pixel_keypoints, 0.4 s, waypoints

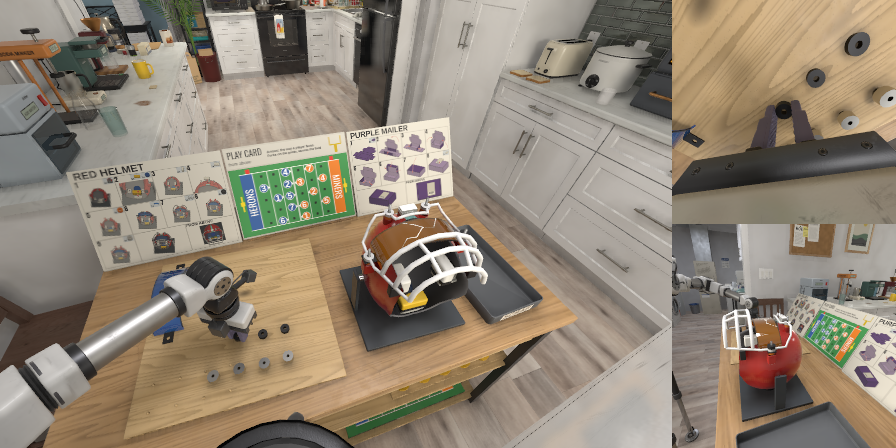R -236 265 680, 0 73 68, 97 17 -17, 21. Base. Head -25 43. Camera 699, 0 -73 -68

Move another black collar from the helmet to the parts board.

R390631521400667516407670522 B500500500 E499500
